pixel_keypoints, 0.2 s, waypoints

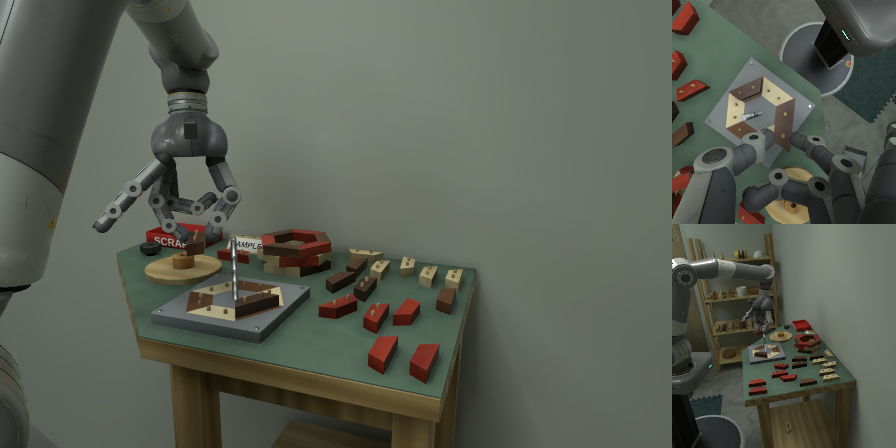R -217 7 793, 6 100 0, -97 6 -24, 18, tips 0 -24 176, 30 126 155, 0 17 177, -30 -25 119. Camera 336, 1 -97 -25

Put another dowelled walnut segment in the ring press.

R355428511366541510351544514t500513496i500500501m500484494r500500500
